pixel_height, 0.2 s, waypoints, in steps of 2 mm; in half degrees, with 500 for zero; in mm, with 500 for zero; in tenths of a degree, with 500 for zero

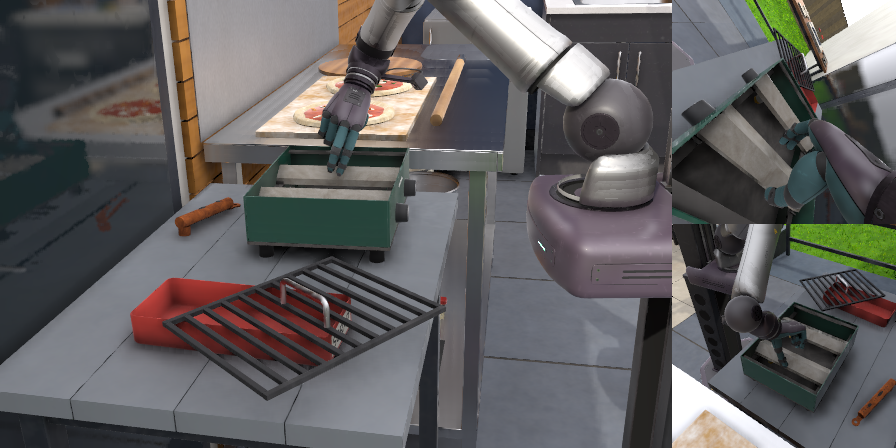R -7 412 1349, -33 94 6, -18 0 -98, 66, tips 15 5 124, 24 86 126, 6 85 126, -10 42 58, -22 41 53. Base. Camera 1345, -1 37 93, 100 4 0

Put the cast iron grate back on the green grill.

R339149476500500500501t500501500i500502500m500502500r500499506l501498505 B500500500
